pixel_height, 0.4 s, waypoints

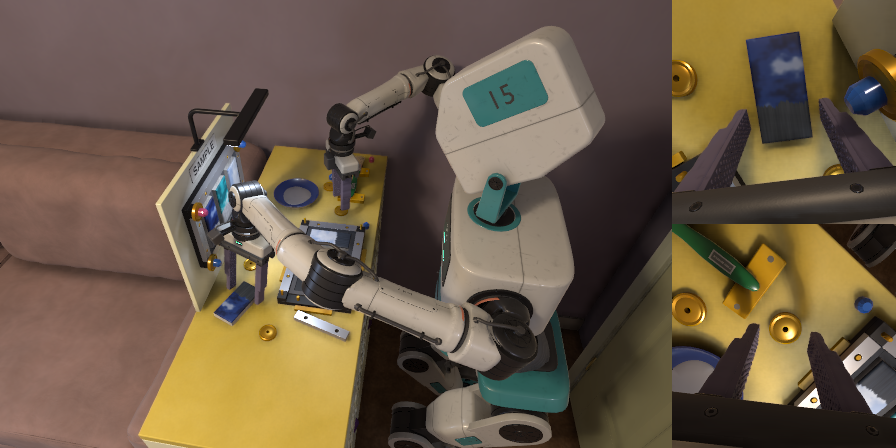R 11 834 971, -1 100 0, 34 0 -94, 53. L -222 862 665, -12 97 -21, -85 0 52, 75. Base. Camera 884, 0 69 72, 100 0 0

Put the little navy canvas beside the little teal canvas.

R340198049 L245290018500500500476 B500500500
